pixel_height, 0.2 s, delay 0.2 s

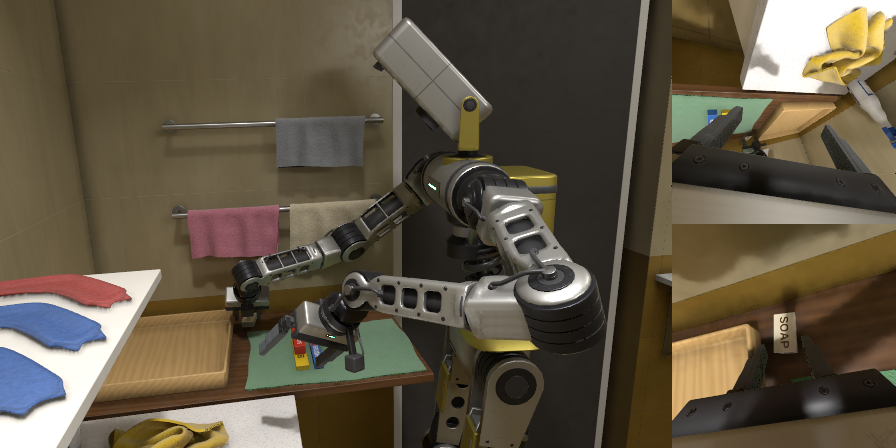R -260 534 1226, -16 76 62, 98 6 17, 48. L -88 417 780, -61 70 37, -78 -46 -42, 110. Base. Camera 571, -1 23 97, 100 3 0

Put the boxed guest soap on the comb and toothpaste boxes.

R247315023500500500500
